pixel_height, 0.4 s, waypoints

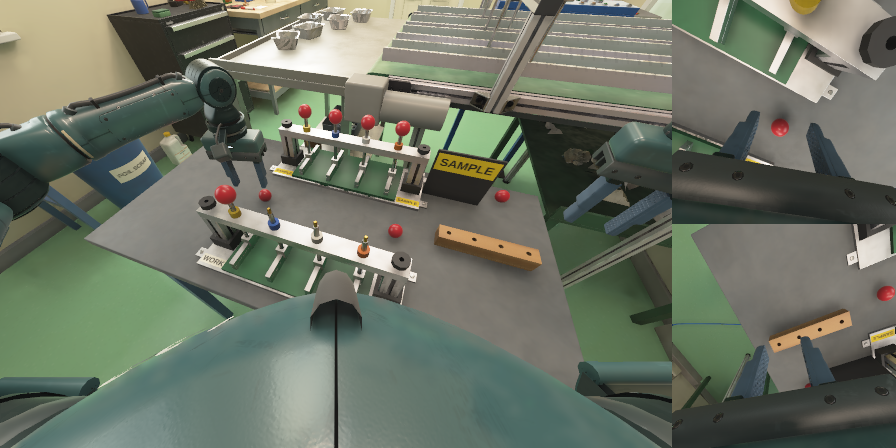R 371 246 205, 0 100 0, -88 0 48, 40. L -207 356 414, 0 100 0, -100 0 8, 58. Base. Head 0 52. Camera 478, 0 78 62, 100 0 0

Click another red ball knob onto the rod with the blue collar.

R594218232 L260183060500500500500 B500500500
